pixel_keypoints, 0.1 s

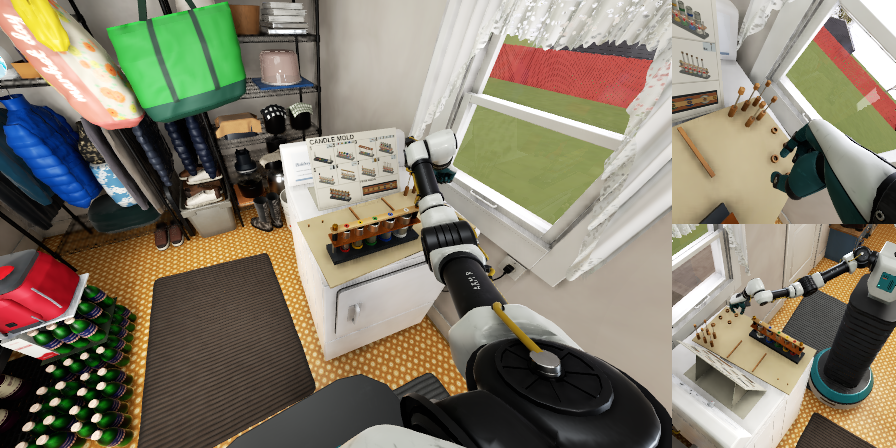R 347 -135 816, -3 72 69, 69 -49 53, 13, tips 15 27 124, 15 67 125, 7 43 74, -10 40 66, -22 39 60. Base. Head -26 43. Camera 1555, 2 -73 -69

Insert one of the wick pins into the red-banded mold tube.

R606398499591447495596440502t500500500i500500500m500500500r500500500l500500500 B494489507
